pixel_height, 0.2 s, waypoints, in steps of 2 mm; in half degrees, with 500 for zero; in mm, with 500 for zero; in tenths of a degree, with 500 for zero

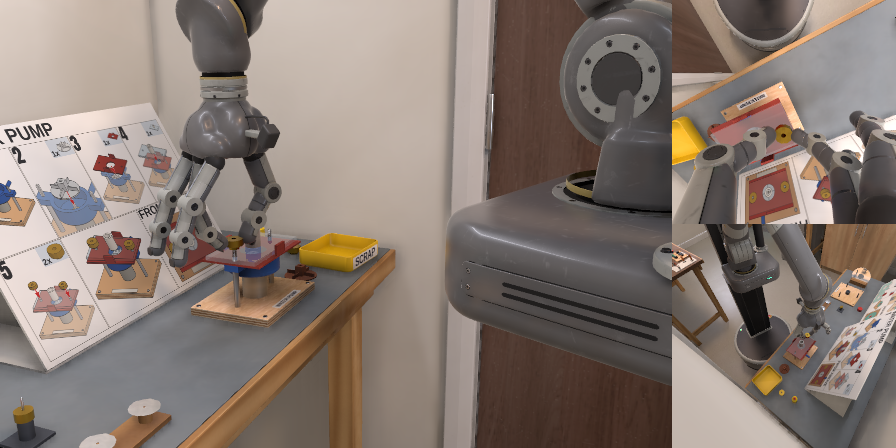R -141 253 862, 0 100 0, -78 0 -63, 19, tips 0 -23 175, 30 94 176, 0 19 178, -30 95 176. Base. Camera 1192, 0 27 96, 100 1 0

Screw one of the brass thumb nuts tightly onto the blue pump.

R232234468500500500485t500509497i500500500m500487496r500501499 B500500500
